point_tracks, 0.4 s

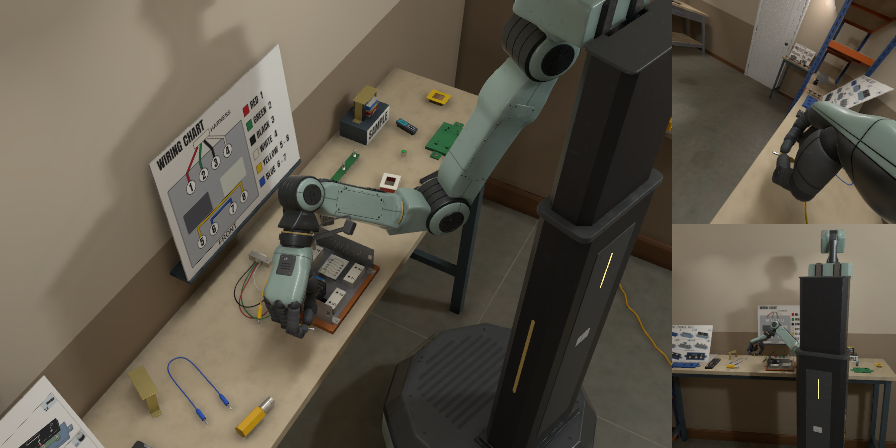R -62 203 1690, 15 83 54, -39 55 -74, 0, tips 23 44 129, 25 66 132, 8 54 76, -14 52 68. Base. Camera 1472, 0 -69 -73
0: (291.8, 278.7, 1.625)
1: (305.3, 324.8, 1.697)
2: (300.9, 331.4, 1.682)
3: (0.023, 0.044, 0.129)
4: (0.025, 0.066, 0.132)
5: (0.008, 0.054, 0.076)
6: (-0.014, 0.052, 0.068)
base: (0.000, 0.000, 0.000)

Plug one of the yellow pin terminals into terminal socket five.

0: (273.7, 295.4, 1.652)
1: (302.3, 338.4, 1.714)
2: (297.0, 345.6, 1.701)
3: (0.024, 0.050, 0.125)
4: (0.026, 0.059, 0.128)
6: (-0.014, 0.052, 0.067)
base: (0.000, 0.000, -0.001)
